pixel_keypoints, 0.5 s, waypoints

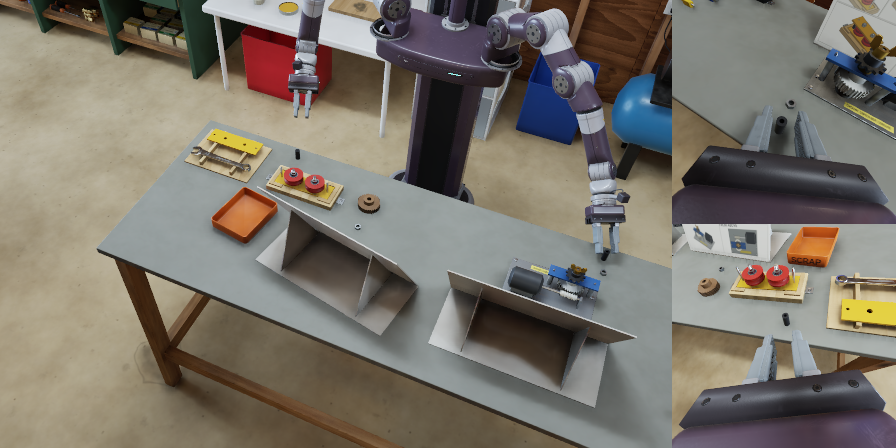R -111 -355 2079, -8 99 -7, -100 -7 4, 25. L 759 71 1809, 0 99 -14, -100 0 -1, 33. Base. Camera 1452, 1 -65 -76

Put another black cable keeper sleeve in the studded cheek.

R468286498473341498456340498 L766469496765532496772532495
